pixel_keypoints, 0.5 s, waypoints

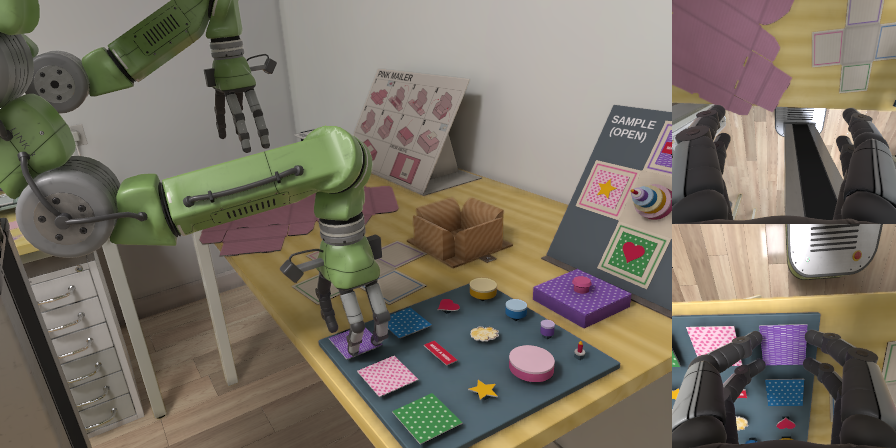R 25 152 753, 11 91 39, -44 -31 84, 47, tips 18 -31 146, 18 31 146, -18 31 146, -18 -31 146. L -182 -169 1019, 10 91 39, 47 30 -83, 126, tips 18 74 147, 18 -74 147, -18 -74 147, -18 74 147. Base. Camera 476, -10 -91 -39

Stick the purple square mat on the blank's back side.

R509552503529680501506645506t500499500i500500500m500501500r500500501 L395275500 B500500500
